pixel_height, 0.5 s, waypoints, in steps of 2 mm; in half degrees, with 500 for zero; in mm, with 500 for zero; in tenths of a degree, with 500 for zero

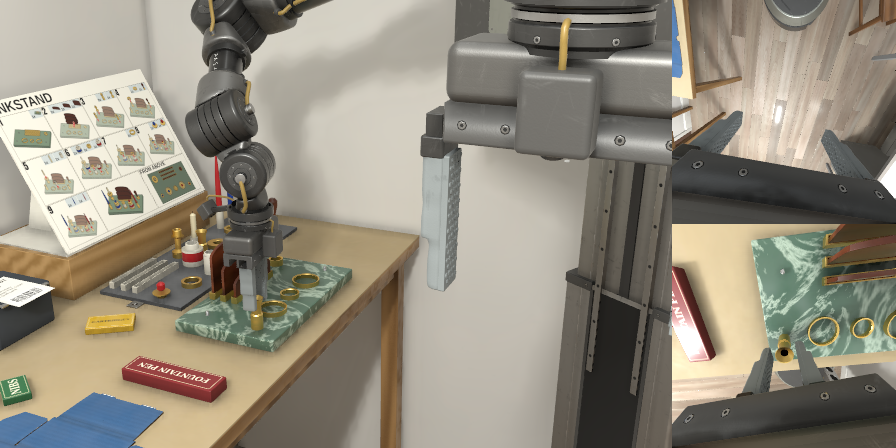R -134 521 1100, 0 100 0, 30 0 95, 32. L 109 164 358, 0 100 0, 89 1 -45, 110. Base. Camera 1398, 0 34 94, 100 1 0

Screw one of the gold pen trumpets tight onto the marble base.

R254296439500369500500 L555283617 B500500500
